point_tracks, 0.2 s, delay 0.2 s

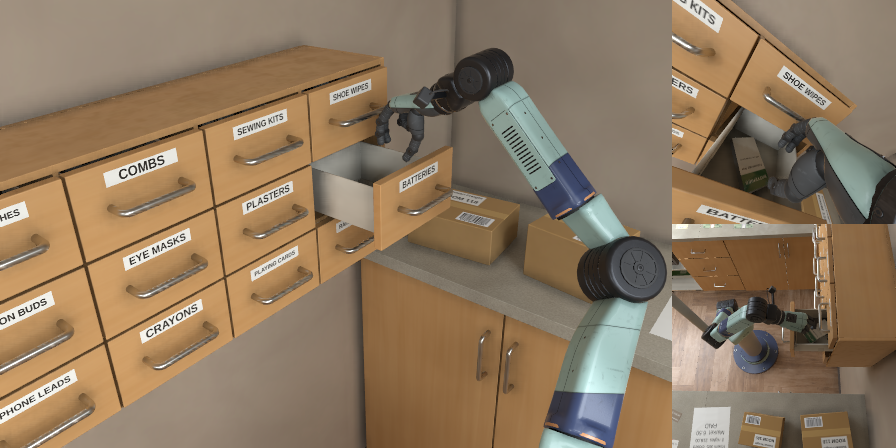R 113 -147 1221, -20 76 62, -64 -58 50, 46, tips 15 16 124, 24 77 125, 6 77 125, -10 40 66, -22 40 60. Camera 1785, -4 -89 -46
0: (412.5, 88.9, 1.146)
1: (406.9, 154.3, 1.204)
2: (383.1, 136.0, 1.237)
3: (0.015, 0.016, 0.124)
4: (0.024, 0.077, 0.125)
5: (0.006, 0.077, 0.125)
6: (-0.010, 0.040, 0.066)
7: (-0.022, 0.040, 0.060)

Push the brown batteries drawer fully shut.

0: (433.0, 84.8, 1.108)
1: (421.4, 150.2, 1.177)
2: (393.2, 125.9, 1.203)
3: (0.015, 0.010, 0.124)
4: (0.024, 0.083, 0.125)
5: (0.006, 0.083, 0.125)
7: (-0.021, 0.040, 0.060)
